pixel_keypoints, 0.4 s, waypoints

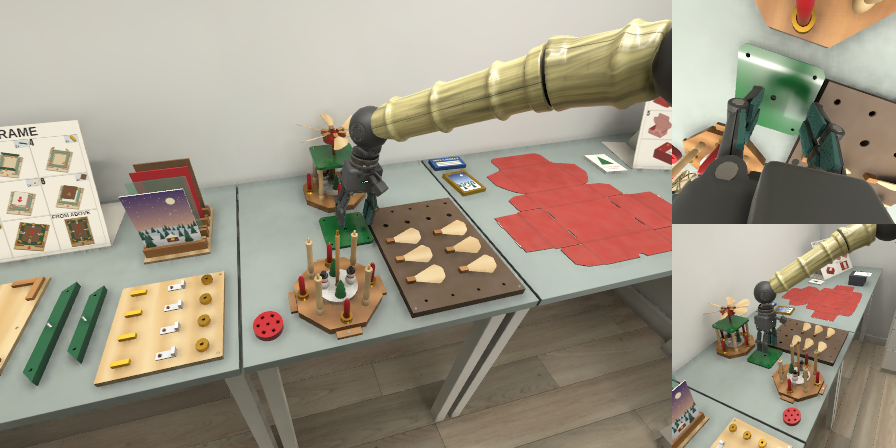R 47 -23 822, -10 76 64, 97 -8 24, 60. Camera 575, 0 -75 -66

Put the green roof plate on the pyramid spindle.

R489432483480497497511484483
